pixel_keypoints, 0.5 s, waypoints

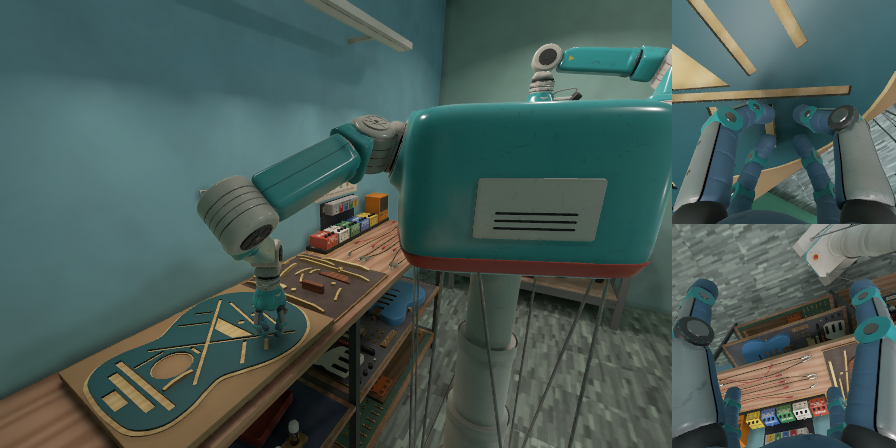R 592 -256 923, 1 96 28, -99 -3 14, 126, tips 0 -73 123, 72 0 123, 0 72 123, -72 0 123. L -169 276 808, 0 96 27, 60 -22 77, 26, tips 0 20 123, 20 0 123, 0 -20 124, -20 0 123. Base. Camera 556, -2 -96 -28

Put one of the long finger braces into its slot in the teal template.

R702307501 L476557675483607662471614675t500500500i500500500m500500500r500500500 B500500500
